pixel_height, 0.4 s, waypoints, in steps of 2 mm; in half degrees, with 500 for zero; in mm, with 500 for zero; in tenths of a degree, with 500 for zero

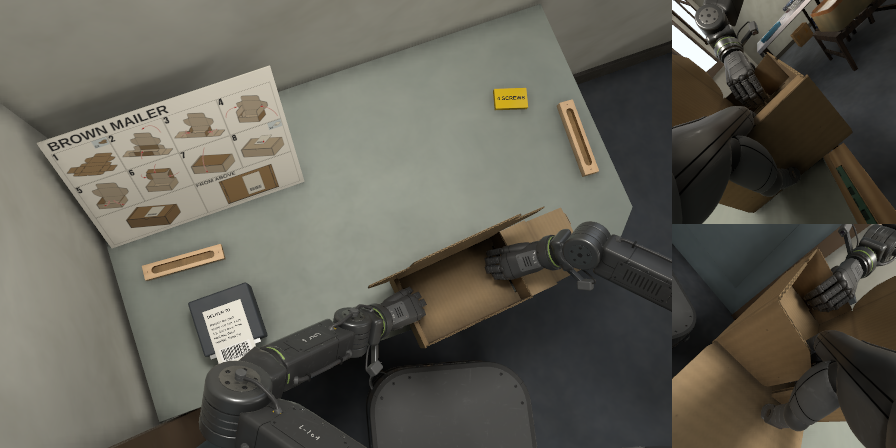R 353 1325 165, -8 98 19, -93 -1 -36, 35, tips 12 15 104, 17 63 106, 3 63 105, -10 63 102, -23 65 92. L 153 1321 66, 16 98 8, -90 18 -39, 8, tips 12 -29 104, 18 -49 104, 4 -49 104, -11 -51 101, -23 -52 92. Base. Camera 2092, 1 98 19, 100 -1 0

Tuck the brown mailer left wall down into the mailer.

R503265379500500500501t500500500i500500500m500500500r500500500l500500500 L407314381501500496492t502488496i500501499m500500500r500500500l500500500 B500500500
